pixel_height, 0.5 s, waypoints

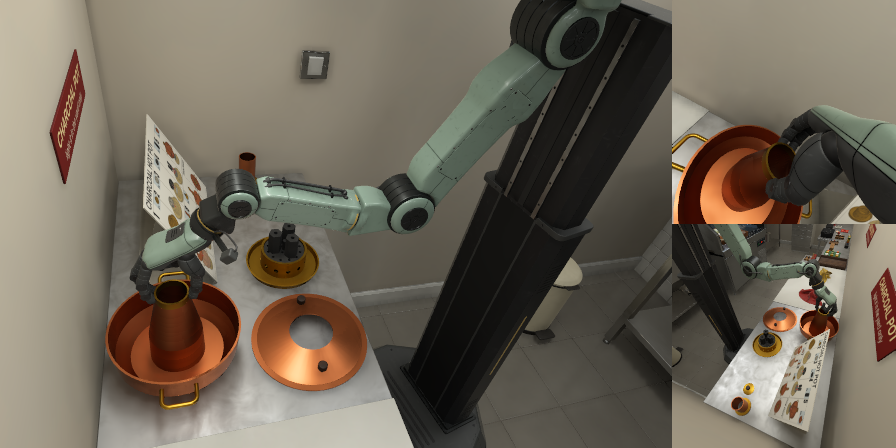R -219 737 629, 0 100 0, -99 0 -14, 57, tips 20 18 149, 31 94 150, 8 95 150, -13 50 70. Camera 942, 9 63 77, 99 -14 0

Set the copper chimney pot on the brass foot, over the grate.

R173284225500500500485t502533493i498482497m500483496r500501498
